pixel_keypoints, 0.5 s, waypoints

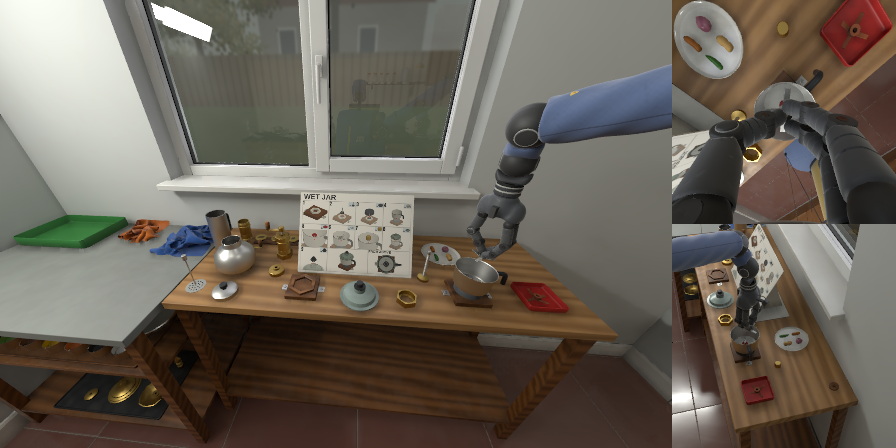R 453 76 680, 2 87 49, 56 40 -72, 0, tips 0 -8 175, 15 7 176, -15 11 178. Base. Camera 576, 0 -87 -49

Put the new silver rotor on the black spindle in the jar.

R650515531635561526641567527t500508496i500496498m500491496 B500500500
